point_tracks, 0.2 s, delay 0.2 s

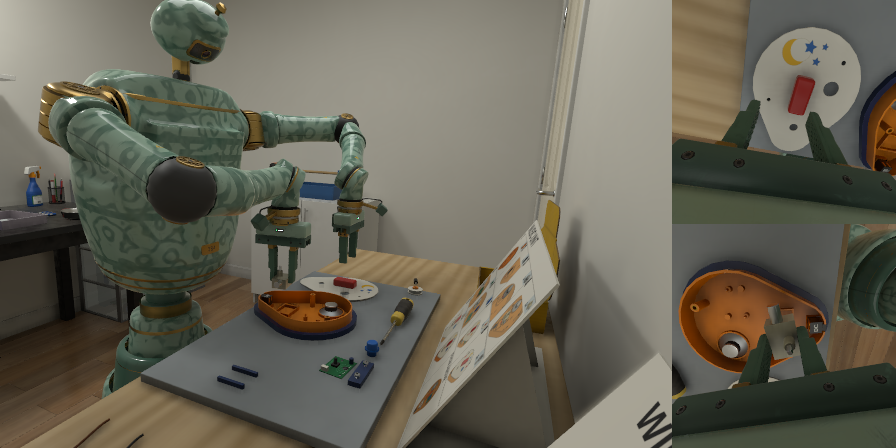R -117 114 863, -4 98 18, -97 -8 22, 31. L 32 86 1065, -4 98 19, -40 16 -90, 56. Base. Camera 1150, 4 -98 -19
0: (282.8, 221.2, 0.841)
1: (292.7, 276.2, 0.857)
2: (270.9, 273.6, 0.868)
10: (348.9, 211.0, 1.042)
11: (341.6, 258.1, 1.031)
12: (351.9, 251.5, 1.100)
base: (0.000, 0.000, 0.000)

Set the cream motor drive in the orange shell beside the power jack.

0: (286.9, 233.3, 0.855)
1: (290.2, 286.4, 0.875)
2: (282.4, 284.9, 0.883)
10: (348.9, 211.1, 1.042)
11: (341.5, 258.1, 1.031)
12: (351.9, 251.6, 1.099)
